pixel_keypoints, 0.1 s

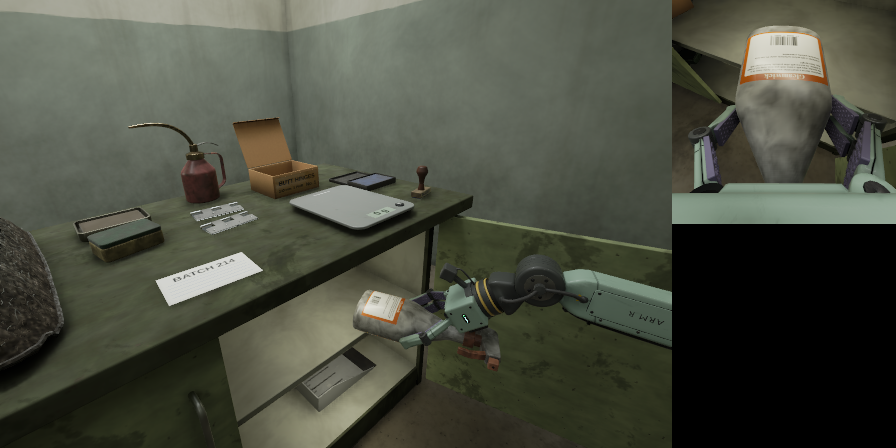R 152 201 671, -72 45 53, 39 -37 85, 101. Camera 824, -4 -92 -39

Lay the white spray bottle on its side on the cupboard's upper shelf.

R606615542547664557563618535
